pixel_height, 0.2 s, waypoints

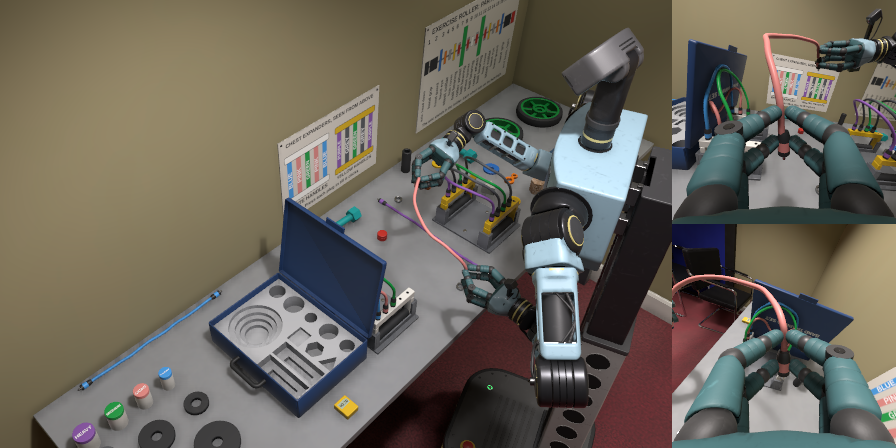R 215 1099 1346, -65 27 -71, -76 -33 56, 1, tips 19 -8 132, 19 10 131, -19 12 131, -19 -12 131. L 320 1204 1102, -69 -4 72, 71 -16 68, 2, tips 19 8 132, 19 -10 132, -19 -12 131, -19 12 130. Base. Camera 1447, 0 68 73, 100 0 0

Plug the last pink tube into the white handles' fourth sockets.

R420178349500500500499t500528481i500461471m500462473r500537474 L469275244500500500498t500472482i500539470m500537474r500464474 B503536537
